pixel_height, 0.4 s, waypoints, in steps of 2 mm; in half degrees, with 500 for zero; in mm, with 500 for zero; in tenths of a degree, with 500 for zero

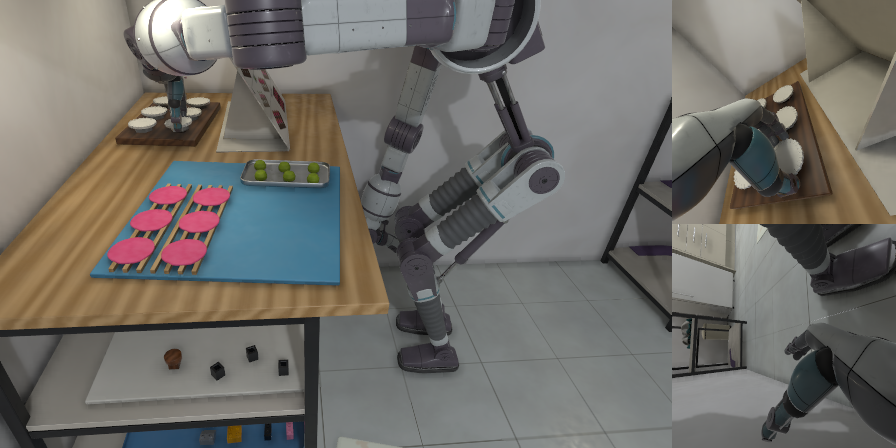R 404 1074 1569, 83 -1 56, 44 62 -65, 119, tips 21 -14 152, 30 130 154, 6 130 155. L -413 428 1173, -1 100 0, 24 0 -97, 64, tips 22 -15 153, 33 -99 155, 9 -100 155. Base. Camera 1306, 2 54 84, 100 -3 0

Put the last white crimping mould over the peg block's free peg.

R421239116500500500500t500500500i500500500m500500500 L177120436500500500485t499494500i500503500m500503499 B500500500
